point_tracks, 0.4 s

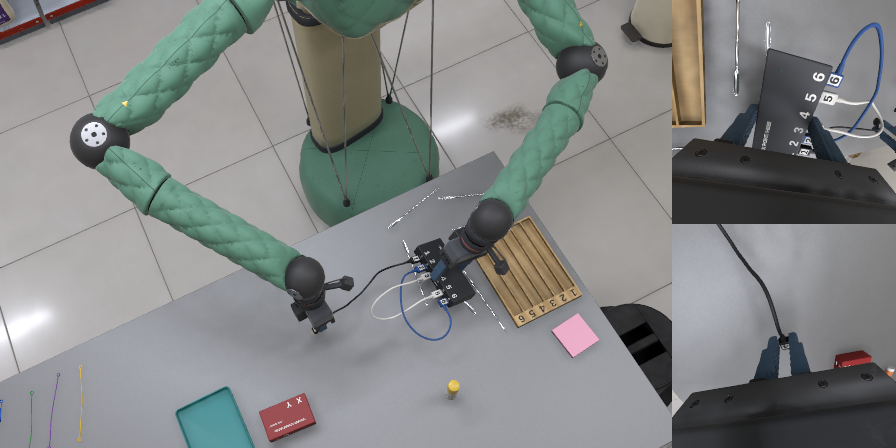R -38 224 1683, 14 55 83, 49 69 -54, 15. L 260 107 1710, -32 55 77, -82 25 -52, 70. Camera 1692, -6 -41 -91
0: (309.8, 297.0, 1.584)
1: (314.8, 315.6, 1.692)
2: (322.0, 327.2, 1.674)
10: (471.2, 241.6, 1.618)
11: (432.9, 274.9, 1.687)
12: (461.6, 263.9, 1.733)

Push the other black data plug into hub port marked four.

0: (294.1, 306.2, 1.567)
1: (327.5, 312.8, 1.662)
2: (330.6, 320.1, 1.651)
10: (460.7, 248.8, 1.619)
11: (416.3, 279.3, 1.670)
12: (439.1, 274.7, 1.723)
